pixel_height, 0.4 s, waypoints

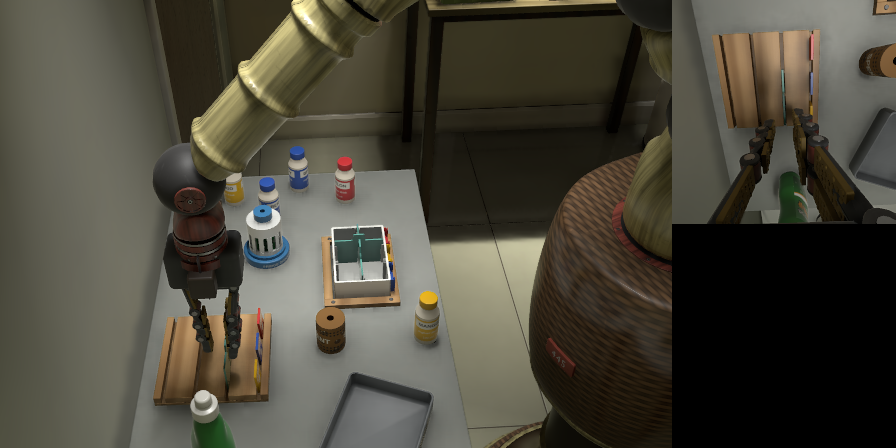R -177 806 678, 0 100 0, 100 0 3, 22. Base. Camera 914, -1 66 75, 100 2 0

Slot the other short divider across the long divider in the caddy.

R224355067500500500491 B500500500
